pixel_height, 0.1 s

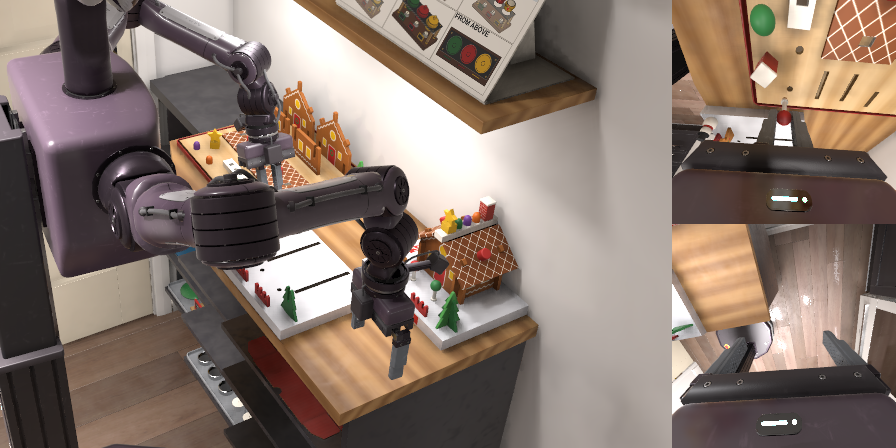R 120 977 1015, 0 100 0, 45 0 -89, 110. L -70 1093 1578, 18 94 -29, 85 0 53, 20. Base. Camera 1169, 3 59 80, 100 -6 0

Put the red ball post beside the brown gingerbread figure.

R376344192500500500500 L270198091500500500481 B500500500
